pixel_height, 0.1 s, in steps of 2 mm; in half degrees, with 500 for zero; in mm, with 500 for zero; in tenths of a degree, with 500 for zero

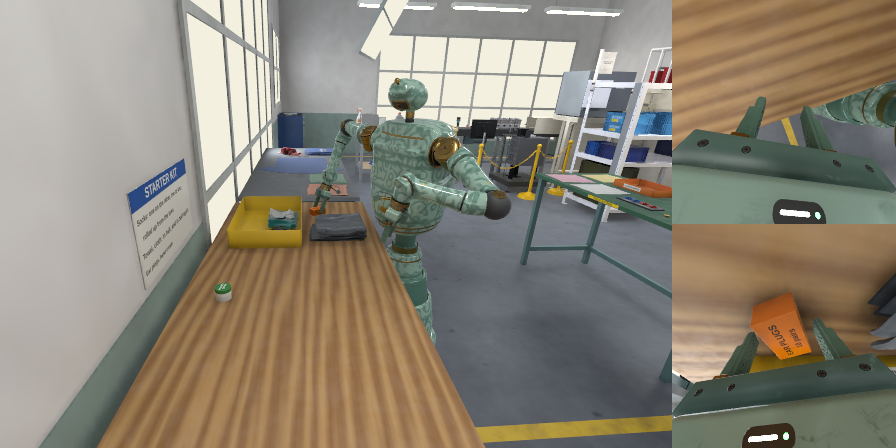R -90 689 2028, -31 94 -16, 44 -1 -90, 77. L 199 519 1232, -24 96 13, 45 -1 89, 50. Base. Camera 1518, 1 36 93, 100 -2 0

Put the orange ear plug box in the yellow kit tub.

R317208414 L386235500 B500500500
